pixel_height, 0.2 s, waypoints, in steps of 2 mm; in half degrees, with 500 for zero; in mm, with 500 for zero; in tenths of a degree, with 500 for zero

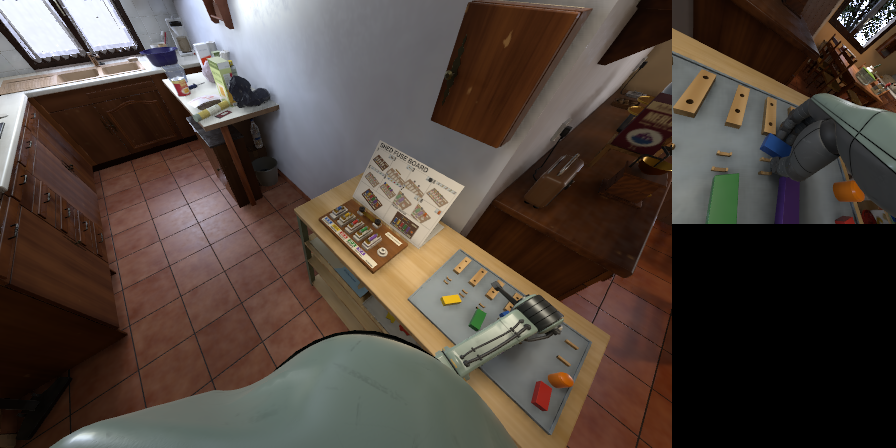R 578 760 235, 0 100 0, 95 0 30, 31, tips 19 31 149, 31 81 150, 8 81 150, -14 48 80. Base. Camera 1614, 0 76 65, 100 0 0

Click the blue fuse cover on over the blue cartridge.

R512320427500500500492t500504500i500495500m500496500r500500500
